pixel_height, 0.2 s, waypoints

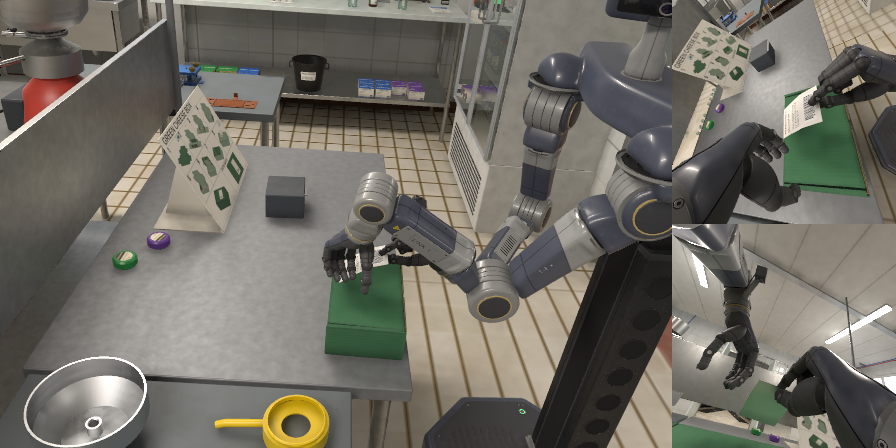R 146 679 978, -97 21 -15, -23 -96 18, 0, tips 15 43 124, 17 53 125, 6 45 63, -10 42 56, -22 42 51. L 81 673 876, 11 98 -18, 41 -21 -89, 47, tips 15 -16 124, 21 -78 125, 4 -78 125, -13 -79 121, -28 -80 109. Base. Camera 840, 3 53 85, 100 -6 0

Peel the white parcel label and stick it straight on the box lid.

R383262140505503492501t501509497i501490496m500500500r500500500l500500500 L353268160500500500501t500501500i500500500m500501499r500500500l500500500 B500500500
